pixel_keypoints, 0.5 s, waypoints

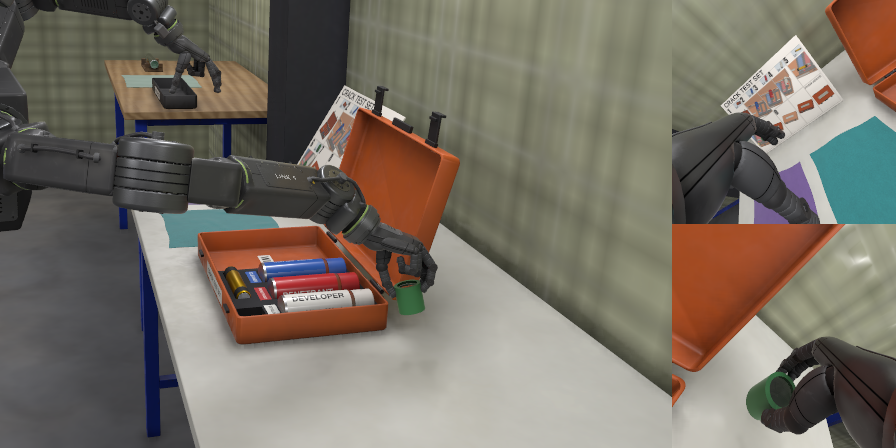R 114 99 1265, 21 95 22, 98 -22 2, 35, tips 12 13 105, 20 61 105, 5 61 105, -8 33 49, -18 33 44. L -307 -296 1760, -5 95 32, -89 10 -44, 81, tips 13 11 103, 20 -89 104, 5 -90 105, -8 -33 56, -18 -32 50. Base. Camera 607, 5 -95 -32

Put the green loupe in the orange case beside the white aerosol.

R515462505525576493547563505t501519496i499490498m500491497r500501499l500502499 L359214500337298501381296501t500500500i500500500m500500500r500500500l500500500 B500501500
